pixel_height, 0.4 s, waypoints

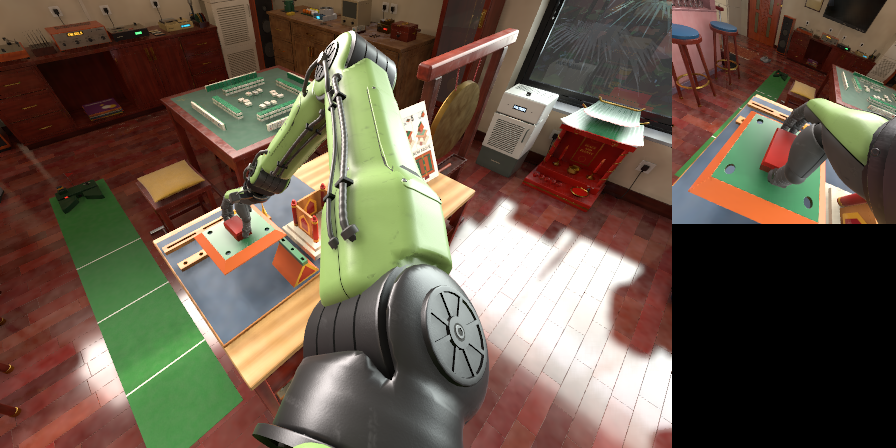R -258 556 529, -20 96 -20, -69 1 73, 64, tips 15 9 124, 24 87 125, 7 87 125, -11 43 56. Base. Head -70 46. Camera 743, 0 72 69, 100 0 0

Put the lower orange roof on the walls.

R272189216495497500485t501512499i499495500m500494499r500500500 B500500500 E500500
